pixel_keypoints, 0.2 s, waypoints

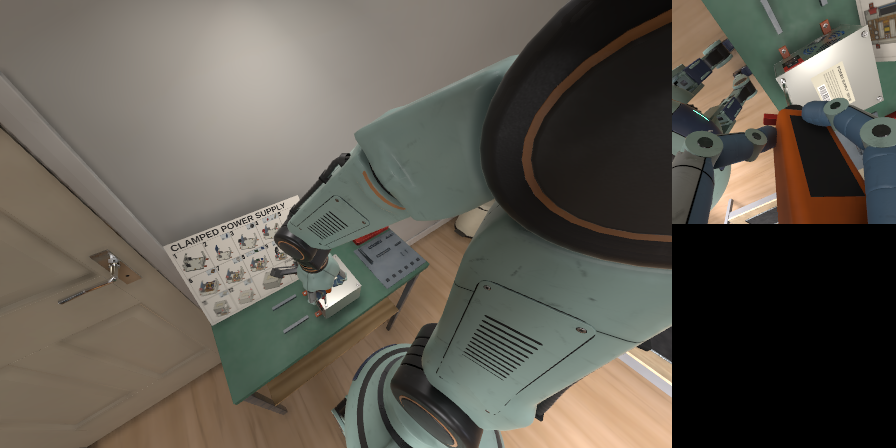R -29 164 578, 11 59 80, 42 -75 50, 32, tips 0 -13 143, 34 5 144, -15 20 146. Base. Camera 769, 0 -68 -73

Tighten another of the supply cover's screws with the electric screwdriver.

R480565505484604511491585498t500523485i457490478m532472473 B500500500
